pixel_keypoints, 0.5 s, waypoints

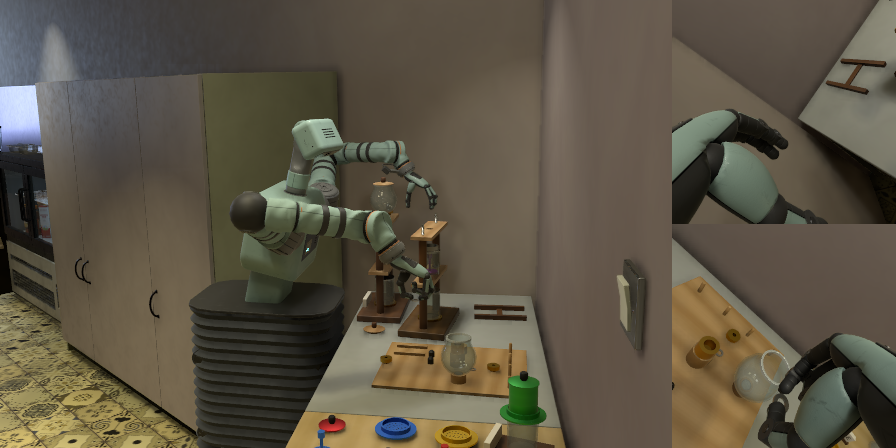R 188 181 1653, 3 98 19, 95 3 -32, 5, tips 14 26 90, 15 49 91, 5 37 55. L 282 -62 2376, 2 98 19, -91 -6 42, 69, tips 13 1 104, 18 -80 105, 3 -79 105. Base. Camera 697, -3 -98 -20

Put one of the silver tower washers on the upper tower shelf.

R587457581585526580591527581t500502499i500497499m500500500 L582418500569470501597472499t500500500i500500500
